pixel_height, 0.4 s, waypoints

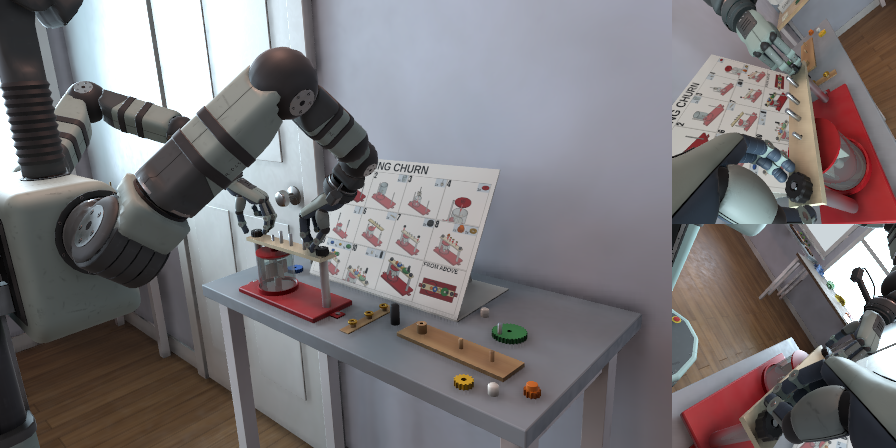R -59 328 995, 0 100 0, -84 0 55, 0, tips 23 43 98, 21 47 104, 3 50 105, -8 36 47. L -206 328 1158, 1 100 -1, -97 1 24, 35, tips 13 -16 104, 20 -63 105, 5 -63 105, -8 -34 55. Base. Camera 469, -2 27 96, 100 7 0

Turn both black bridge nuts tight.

R319239155501501500510t490480505i500510501m501506499r500498506 L255228141500500500501t501500500i500499500m500500500r500500500 B500500500
